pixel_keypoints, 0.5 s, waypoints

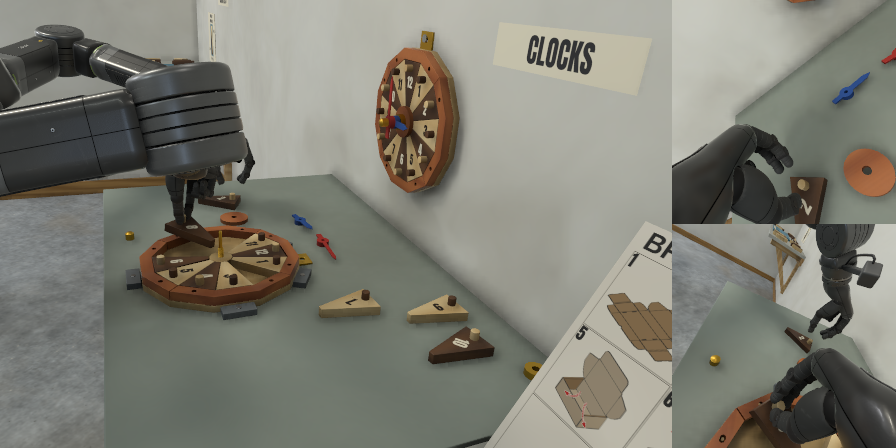R -277 -19 971, -17 87 47, -2 -48 88, 4, tips 15 35 124, 23 52 125, 6 55 125, -10 43 56, -22 42 51. L -233 -103 1205, -6 92 39, -89 13 -43, 30, tips 15 -24 125, 24 -70 125, 6 -70 126, -10 -40 66, -22 -40 59. Base. Camera 455, 5 -92 -39

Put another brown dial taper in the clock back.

R344392509342489506345483502t500508498i499498499m500495498r500500500l500500500 L394350500385431501405428499t500500500i500500500m500500500r500500500l500500500 B500501500
